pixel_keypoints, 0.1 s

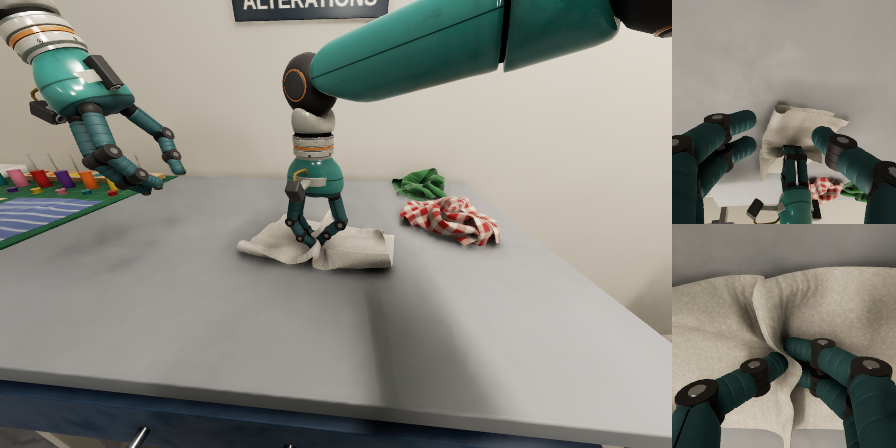R -33 27 405, 0 87 48, -97 -12 21, 0, tips 0 -5 140, 12 8 143, -12 8 143. L -255 -74 327, 39 78 50, 5 -56 83, 43, tips 0 31 146, 12 -30 147, -12 -30 146. Base. Head 6 29. Camera 992, 0 -88 -48

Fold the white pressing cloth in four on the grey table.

R478423500t500517492i500484494m500484494 L248290500339413495310435506t500500500i500500500m500500500 B500500500 E500499
